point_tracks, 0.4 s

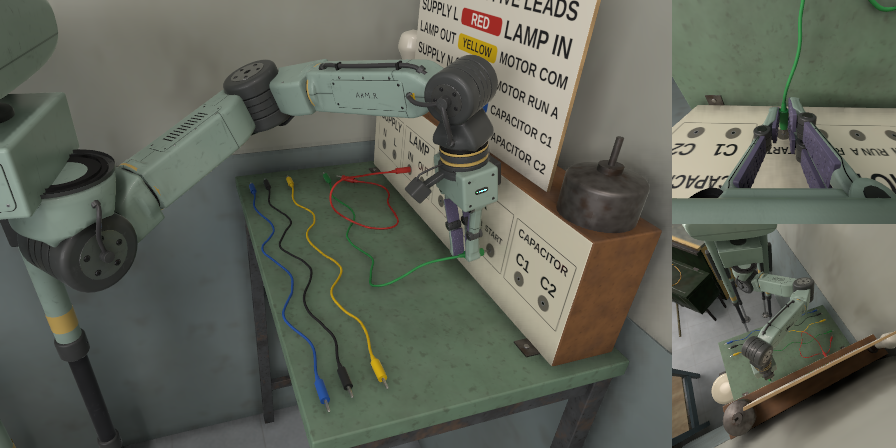R 200 33 748, 19 81 56, -30 -49 82, 11. Base. Camera 504, 1 -85 -52
0: (464.1, 176.6, 0.681)
1: (472.7, 250.5, 0.735)
2: (462.2, 239.8, 0.760)
base: (0.000, 0.000, 0.000)

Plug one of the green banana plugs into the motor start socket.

0: (470.8, 175.9, 0.683)
1: (477.5, 247.5, 0.742)
2: (470.5, 240.5, 0.758)
